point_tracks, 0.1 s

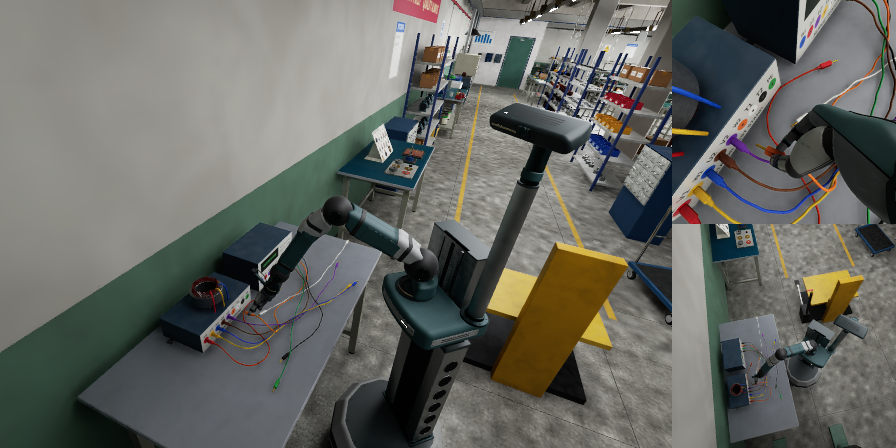R -342 357 1359, -62 77 -10, 8 19 98, 0, tips 16 37 124, 16 58 125, 7 45 63. Base. Camera 1108, 8 -86 -51
0: (269.6, 287.7, 1.371)
1: (249.6, 311.4, 1.349)
2: (251.3, 311.1, 1.368)
3: (0.016, 0.037, 0.124)
4: (0.016, 0.058, 0.125)
5: (0.007, 0.045, 0.063)
base: (0.000, 0.000, 0.000)

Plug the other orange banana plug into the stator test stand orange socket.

0: (265.3, 289.1, 1.388)
1: (244.2, 311.1, 1.370)
2: (246.4, 311.2, 1.389)
3: (0.017, 0.052, 0.118)
4: (0.018, 0.043, 0.119)
